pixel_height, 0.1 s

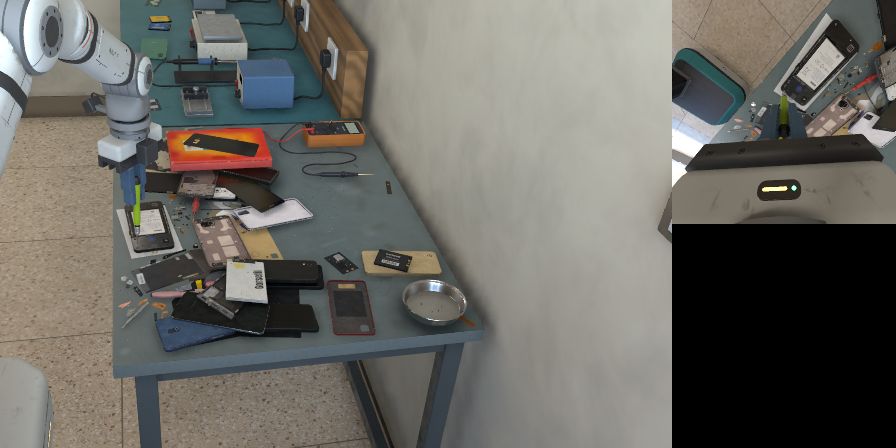R -293 718 1143, 0 100 -2, 46 1 89, 13. Camera 837, 5 55 84, 100 -8 0

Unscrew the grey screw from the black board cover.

R133194120500560499487
